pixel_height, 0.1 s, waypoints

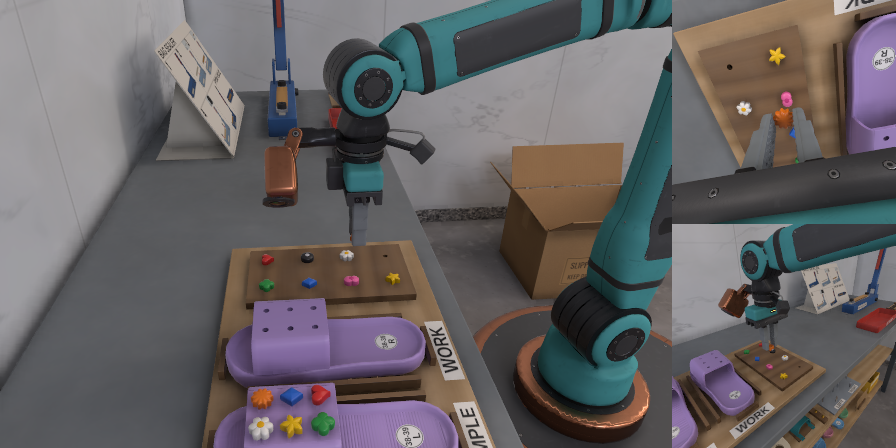R 32 390 646, 0 100 1, 9 1 -100, 21. Camera 512, 0 50 86, 100 0 0

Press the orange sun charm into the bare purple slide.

R342238128499500499480
